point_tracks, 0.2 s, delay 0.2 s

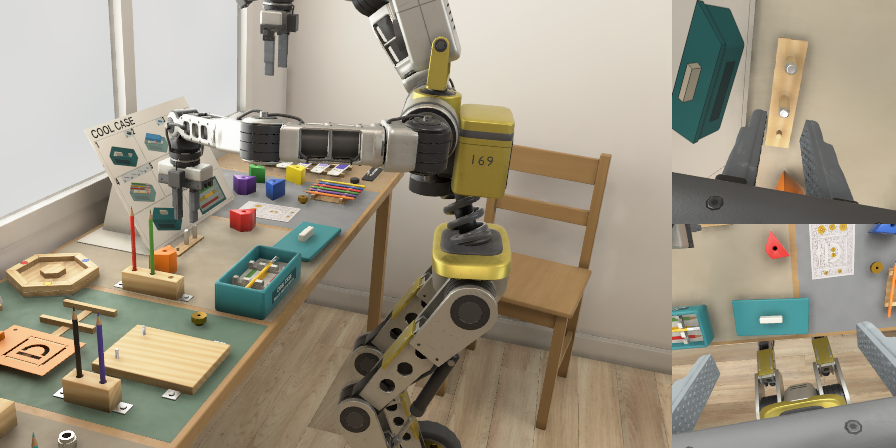R -134 -352 1593, -6 93 36, 17 -35 92, 110. L -335 -20 1597, -6 93 36, 92 19 -33, 28. Base. Camera 654, 6 -93 -36
0: (276.5, 8.8, 1.549)
1: (267.7, 69.1, 1.533)
2: (281.9, 60.7, 1.653)
10: (184.4, 162.5, 1.554)
11: (194.5, 216.2, 1.589)
12: (176.0, 212.2, 1.605)
base: (0.000, 0.000, 0.000)

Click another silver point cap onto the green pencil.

10: (184.1, 181.2, 1.568)
11: (194.6, 233.9, 1.603)
12: (176.2, 229.8, 1.620)
